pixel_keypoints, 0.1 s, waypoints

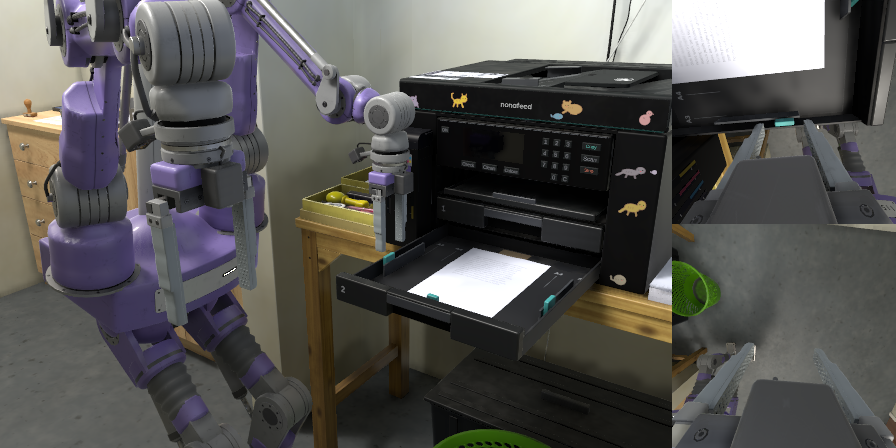R -120 68 618, 4 94 34, -62 29 -73, 80. L 103 29 1181, 4 94 35, -64 29 -71, 53. Camera 1251, -4 -94 -34

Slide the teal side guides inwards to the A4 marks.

R365427500 L553443505543542506563525503
